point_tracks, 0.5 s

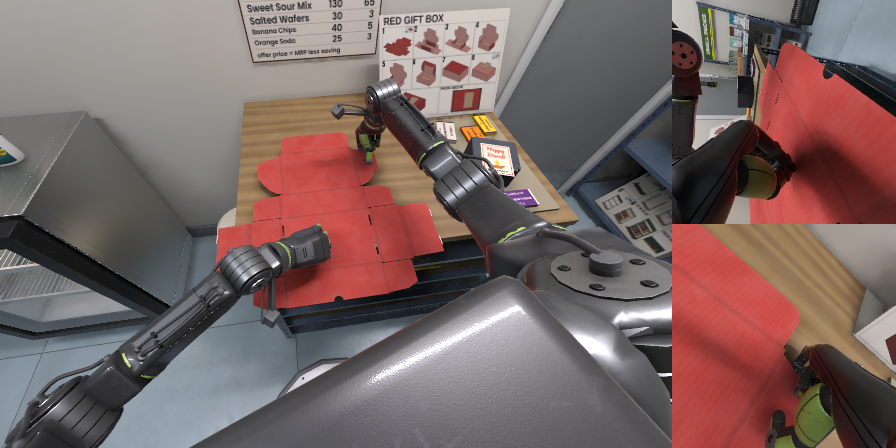R 83 -190 808, 5 80 60, -15 -59 80, 27, tips 16 17 106, 16 76 107, 6 43 74, -10 40 66, -22 39 60. L -54 52 641, -7 -11 99, -99 15 -5, 0, tips 14 -48 122, 22 -51 126, 4 -48 125, -12 -51 122, -28 -53 110. Base. Head -26 56. Camera 1431, 0 -56 -83
0: (363.5, 118.3, 0.736)
1: (364.7, 162.8, 0.789)
2: (361.0, 156.5, 0.827)
3: (0.016, 0.017, 0.106)
4: (0.016, 0.076, 0.107)
5: (0.006, 0.043, 0.074)
6: (-0.010, 0.040, 0.066)
7: (-0.022, 0.039, 0.060)
10: (311.4, 257.0, 0.522)
11: (308.0, 245.6, 0.640)
12: (316.4, 244.3, 0.641)
13: (0.014, -0.048, 0.122)
14: (0.022, -0.051, 0.126)
15: (0.004, -0.048, 0.125)
16: (-0.012, -0.051, 0.122)
17: (-0.028, -0.053, 0.110)
base: (0.000, 0.000, 0.000)
head: (-0.461, 0.970)

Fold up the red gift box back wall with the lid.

0: (363.5, 118.3, 0.735)
1: (364.8, 162.8, 0.788)
2: (361.1, 156.5, 0.825)
3: (0.017, 0.017, 0.106)
4: (0.016, 0.075, 0.107)
5: (0.006, 0.044, 0.074)
6: (-0.010, 0.040, 0.067)
7: (-0.021, 0.039, 0.060)
10: (312.0, 260.1, 0.530)
11: (308.5, 248.2, 0.649)
12: (316.8, 246.9, 0.650)
13: (0.019, -0.073, 0.107)
14: (0.019, -0.032, 0.117)
15: (0.004, -0.041, 0.121)
16: (-0.012, -0.052, 0.122)
base: (0.000, 0.000, 0.001)
